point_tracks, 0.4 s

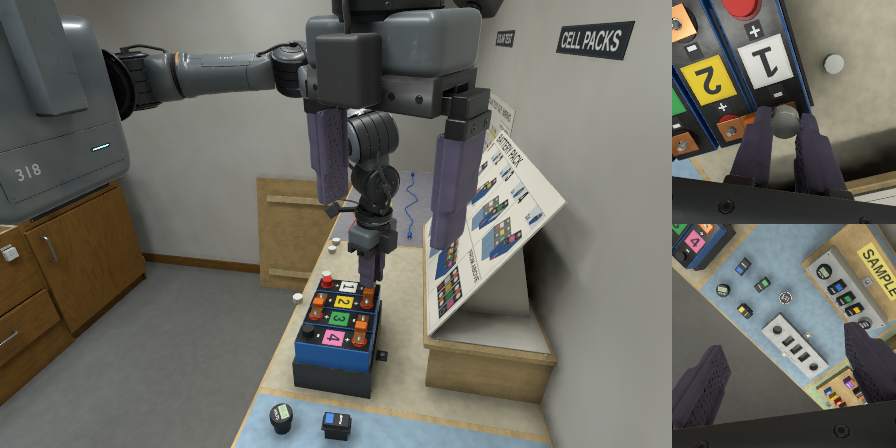R 36 -15 271, 5 86 50, 73 31 -61, 94. L 72 108 737, 1 89 45, 65 -35 67, 22. Base. Camera 563, -2 -89 -45
0: (386.6, 16.9, 0.211)
1: (328.0, 183.2, 0.306)
2: (453.7, 226.7, 0.236)
10: (372.4, 223.4, 0.683)
11: (376.4, 271.8, 0.751)
12: (364.2, 281.1, 0.723)
base: (0.000, 0.000, 0.000)

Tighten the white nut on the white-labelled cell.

0: (386.4, 17.4, 0.211)
1: (327.9, 183.4, 0.306)
2: (453.5, 227.0, 0.236)
10: (372.2, 224.0, 0.684)
11: (378.4, 277.0, 0.737)
12: (362.7, 276.2, 0.740)
